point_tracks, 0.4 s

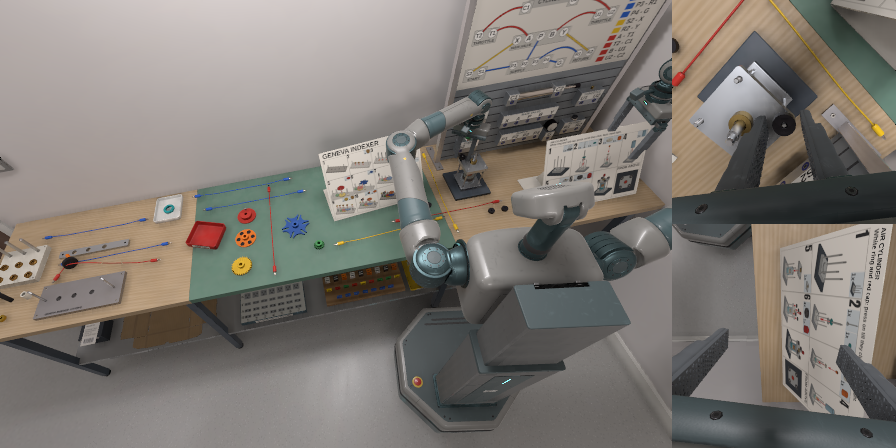R 966 -278 1135, 8 58 81, -2 -81 58, 128. L 532 -286 1417, 8 57 82, -90 -32 31, 38. Base. Camera 1192, -8 -57 -82
0: (646.1, 110.0, 1.037)
1: (634.0, 155.6, 1.092)
2: (611.4, 126.0, 1.177)
10: (468.5, 132.3, 1.320)
11: (454.6, 153.2, 1.427)
12: (468.7, 156.7, 1.408)
base: (0.000, 0.000, 0.000)

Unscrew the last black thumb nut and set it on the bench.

0: (646.0, 109.9, 1.037)
1: (633.9, 155.6, 1.092)
2: (611.3, 125.9, 1.178)
10: (468.7, 132.3, 1.319)
11: (459.2, 154.6, 1.420)
12: (464.2, 155.2, 1.415)
